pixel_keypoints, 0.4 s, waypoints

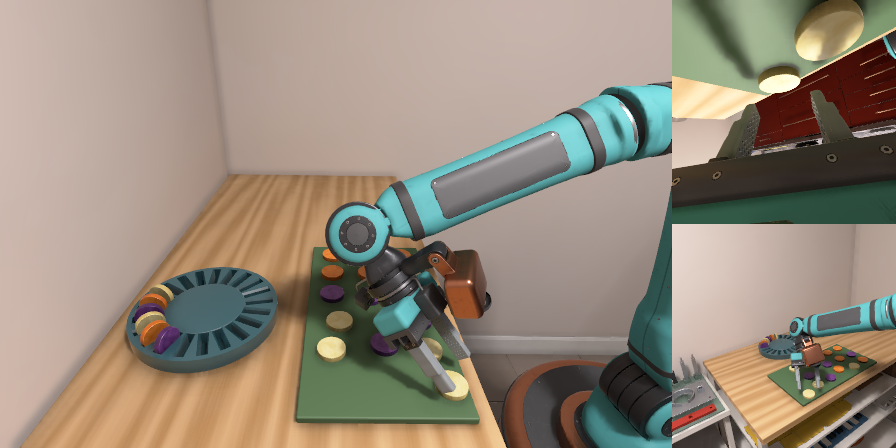R 159 194 517, 58 81 -2, 55 -37 75, 58. Base. Camera 455, 1 -89 -45

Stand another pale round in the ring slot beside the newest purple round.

R554629538601758524619701521
